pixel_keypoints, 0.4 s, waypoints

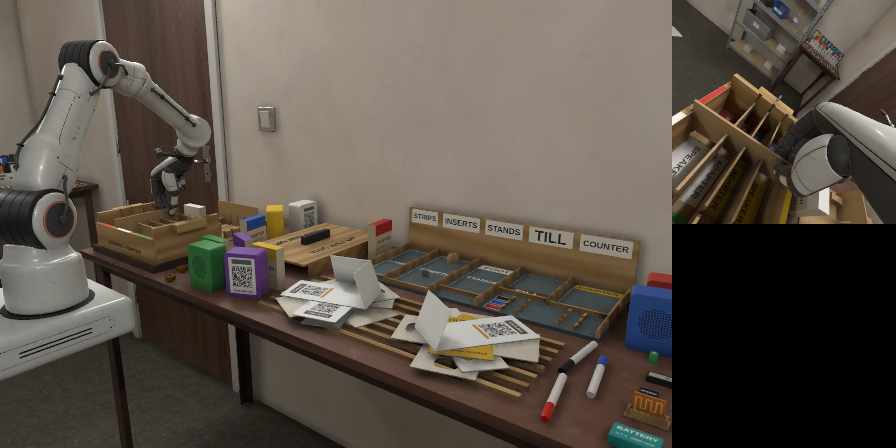R -531 -42 1653, 0 96 27, -77 -17 61, 2, tips 21 57 174, 33 80 176, 8 80 177, -15 61 80, -31 59 72. Base. Camera 470, -2 -97 -25

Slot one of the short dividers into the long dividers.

R330424500334481502332479498t500501500i500500500m500499500r501500500l499500500 B500500500
